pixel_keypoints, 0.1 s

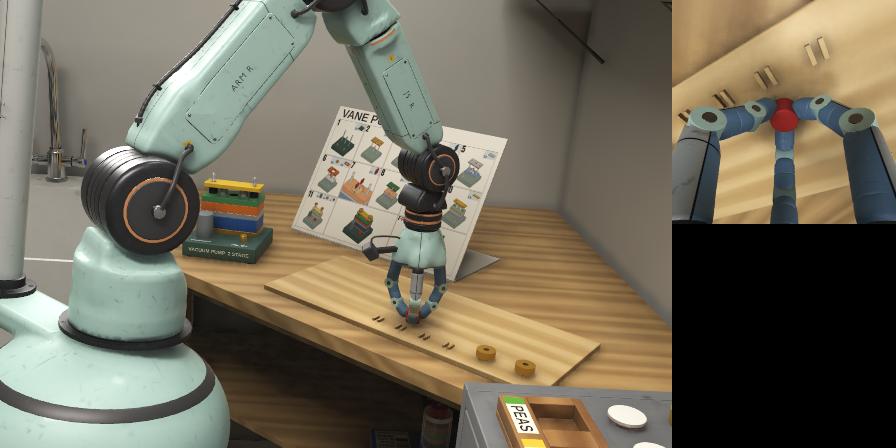R 128 145 1301, -6 95 31, 12 -30 95, 16, tips 0 -15 146, 14 9 146, -14 9 146. Base. Camera 558, 7 -95 -31

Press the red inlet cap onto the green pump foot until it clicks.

R582508497575616499575605496t500524485i470482477m529482478 B500500500
